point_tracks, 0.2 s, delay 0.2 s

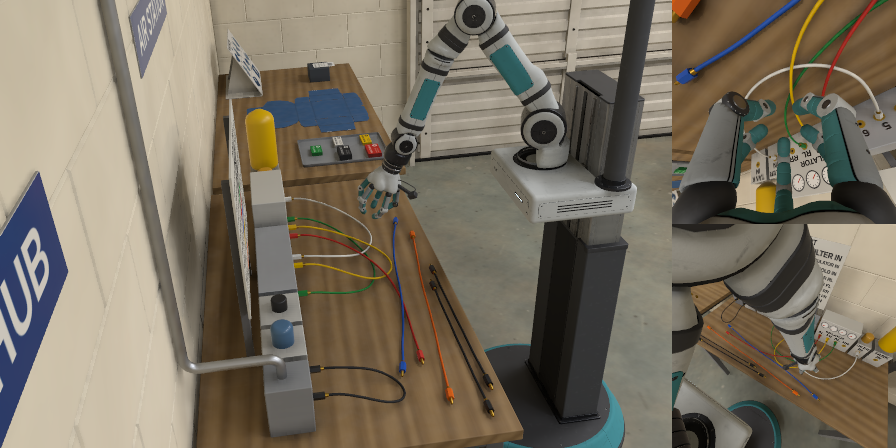R 110 -47 2098, -34 77 53, -94 -26 -22, 44, tips 0 -30 146, 28 -9 147, 18 25 147, -18 25 146, -28 -9 147. Base. Camera 1118, -5 -87 -49
0: (385.7, 176.0, 2.034)
1: (380.4, 210.4, 2.105)
2: (361.1, 204.8, 2.091)
3: (0.000, -0.030, 0.146)
4: (0.028, -0.009, 0.147)
5: (0.018, 0.025, 0.147)
6: (-0.018, 0.025, 0.146)
7: (-0.028, -0.009, 0.147)
base: (0.000, 0.000, 0.000)

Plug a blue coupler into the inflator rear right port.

0: (387.2, 173.0, 2.048)
1: (383.5, 205.7, 2.127)
2: (364.8, 203.6, 2.103)
3: (0.000, -0.030, 0.147)
5: (0.017, 0.024, 0.147)
6: (-0.018, 0.025, 0.147)
7: (-0.029, -0.009, 0.147)
